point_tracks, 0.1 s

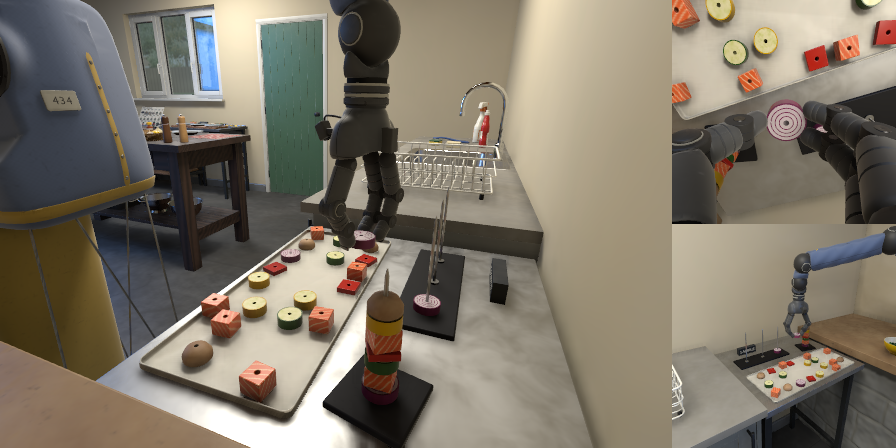R 37 10 524, -2 94 35, 68 -24 69, 35, tips 0 -29 176, 15 28 178, -15 29 178. Camera 340, 1 -94 -34
0: (362.9, 148.9, 0.482)
1: (347.3, 234.4, 0.505)
2: (370.5, 225.1, 0.542)
3: (0.000, -0.029, 0.176)
4: (0.015, 0.028, 0.178)
5: (-0.015, 0.029, 0.178)

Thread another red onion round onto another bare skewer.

0: (392.0, 131.9, 0.503)
1: (380.6, 214.1, 0.529)
2: (393.2, 207.8, 0.560)
3: (0.000, -0.024, 0.175)
4: (0.015, 0.025, 0.177)
5: (-0.015, 0.025, 0.177)
